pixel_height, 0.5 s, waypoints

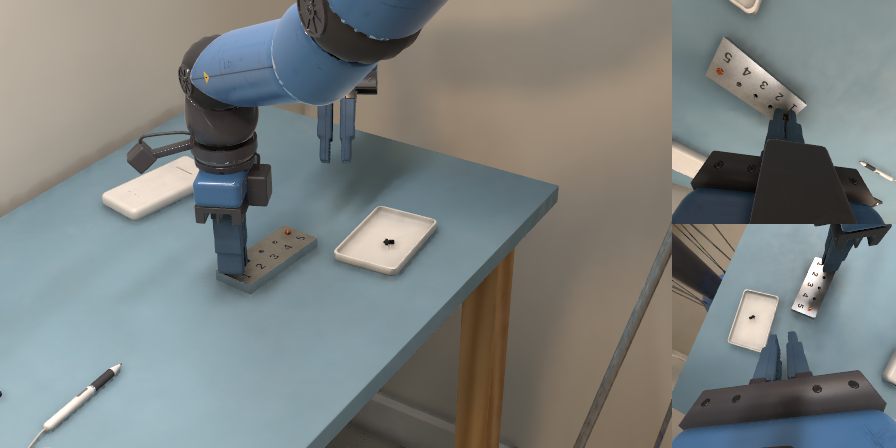R -10 619 1175, -3 82 -57, -100 0 6, 14. L -125 676 1035, 0 100 0, -13 0 -99, 6. Camera 704, -1 52 85, 100 2 0

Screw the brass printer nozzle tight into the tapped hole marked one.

R335151085 L231259027500470500515
